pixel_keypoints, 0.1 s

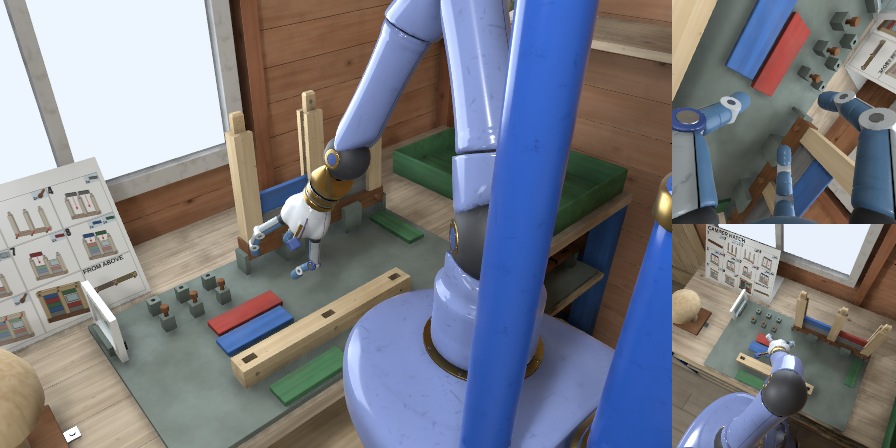R -101 54 1044, -47 63 61, -62 -73 28, 78, tips 0 -47 147, 41 23 147, -41 23 147. Base. Camera 1519, -3 -85 -53

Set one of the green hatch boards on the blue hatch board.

R463492461460593454427541465t500499500i500500500m500500500 B500500500
